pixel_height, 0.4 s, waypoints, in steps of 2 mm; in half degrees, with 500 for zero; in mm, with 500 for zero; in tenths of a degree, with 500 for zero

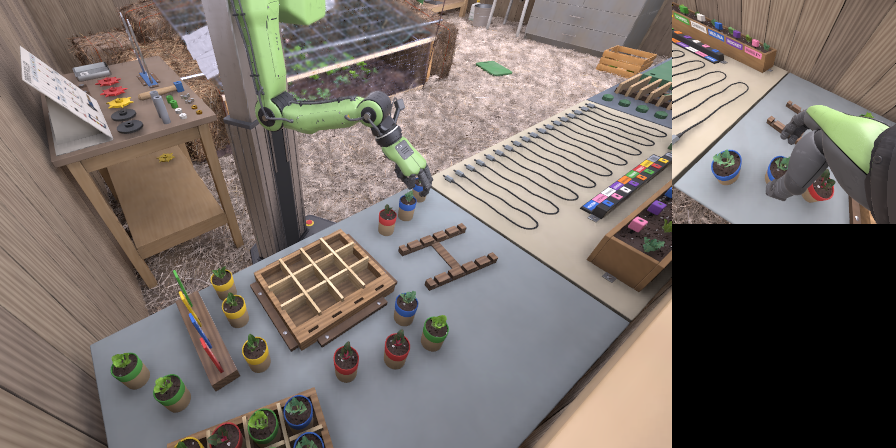R 193 552 728, 16 97 20, 64 6 -77, 68, tips 15 5 124, 23 88 125, 6 88 125, -10 41 65. Base. Camera 1485, -1 69 72, 100 2 0

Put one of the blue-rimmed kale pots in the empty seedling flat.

R423169462496472495500t500500500i500500500m500500500r500500500
